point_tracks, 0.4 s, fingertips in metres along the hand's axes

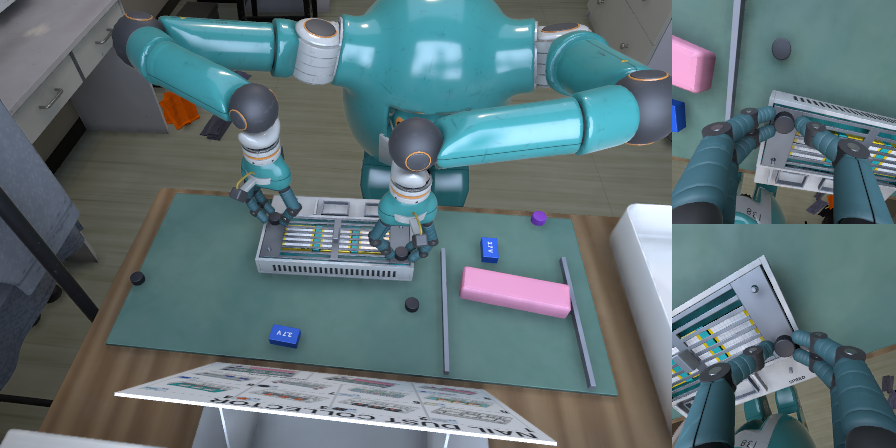R -113 -16 874, 3 66 75, -88 -34 33, 19, tips 0 -19 146, 12 17 146, -12 17 146. L 113 46 813, 3 65 76, -99 9 -4, 20, tips 0 20 146, 12 -17 146, -12 -17 147. Base. Camera 1519, -3 -65 -76
0: (264.2, 165.6, 0.784)
1: (282.7, 217.8, 0.868)
2: (264.8, 210.8, 0.881)
3 thumb: (0.000, -0.019, 0.146)
4 index: (0.012, 0.017, 0.146)
5 middle: (-0.012, 0.017, 0.146)
10: (407.0, 202.0, 0.721)
11: (389.4, 250.8, 0.812)
12: (412.5, 248.6, 0.814)
13 thumb: (0.000, 0.020, 0.146)
14 index: (0.012, -0.017, 0.146)
15 middle: (-0.012, -0.017, 0.147)
base: (0.000, 0.000, 0.000)

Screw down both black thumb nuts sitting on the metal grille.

0: (263.8, 165.6, 0.784)
1: (277.6, 216.3, 0.871)
2: (269.2, 212.0, 0.879)
3 thumb: (0.000, 0.003, 0.136)
4 index: (0.012, -0.001, 0.140)
5 middle: (-0.012, 0.000, 0.140)
10: (406.8, 202.1, 0.721)
11: (394.7, 249.8, 0.813)
12: (406.7, 249.7, 0.813)
13 thumb: (0.000, -0.003, 0.135)
14 index: (0.012, 0.000, 0.139)
15 middle: (-0.012, 0.001, 0.139)
